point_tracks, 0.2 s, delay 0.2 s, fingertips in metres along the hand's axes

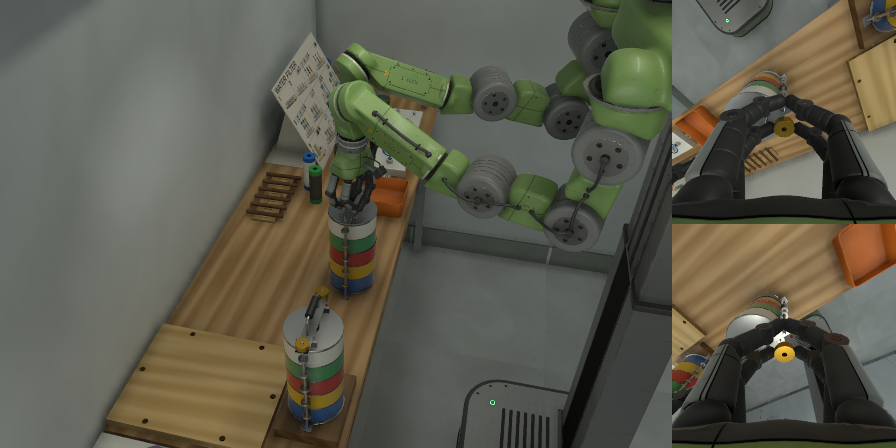R 46 -145 1626, 1 78 63, 72 -44 53, 0, tips 19 -6 146, 18 7 146, -18 19 147, -18 -18 146. L 35 -45 1504, 1 77 63, -73 44 -53, 0, tips 18 7 146, 18 -6 146, -18 -17 146, -18 19 146. Base. Camera 1224, -1 -77 -63
0: (354.9, 118.0, 1.550)
1: (351.4, 163.7, 1.621)
2: (357.3, 160.4, 1.631)
3 thumb: (0.019, -0.006, 0.146)
4 index: (0.018, 0.007, 0.146)
5 middle: (-0.018, 0.019, 0.147)
6 ring: (-0.018, -0.018, 0.146)
10: (351.4, 157.1, 1.428)
11: (347.7, 204.5, 1.499)
12: (354.2, 200.6, 1.509)
13 thumb: (0.018, 0.007, 0.146)
14 index: (0.018, -0.006, 0.146)
15 middle: (-0.018, -0.017, 0.146)
16 ring: (-0.018, 0.019, 0.146)
base: (0.000, 0.000, 0.000)

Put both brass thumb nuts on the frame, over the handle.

0: (353.9, 125.1, 1.565)
1: (350.4, 170.0, 1.635)
2: (356.4, 166.7, 1.646)
3 thumb: (0.019, -0.004, 0.145)
4 index: (0.018, 0.003, 0.144)
5 middle: (-0.018, 0.014, 0.145)
6 ring: (-0.018, -0.014, 0.145)
10: (351.1, 164.0, 1.442)
11: (347.4, 210.5, 1.513)
12: (353.8, 206.7, 1.523)
13 thumb: (0.018, 0.005, 0.145)
14 index: (0.018, -0.002, 0.145)
15 middle: (-0.018, -0.012, 0.145)
16 ring: (-0.018, 0.014, 0.145)
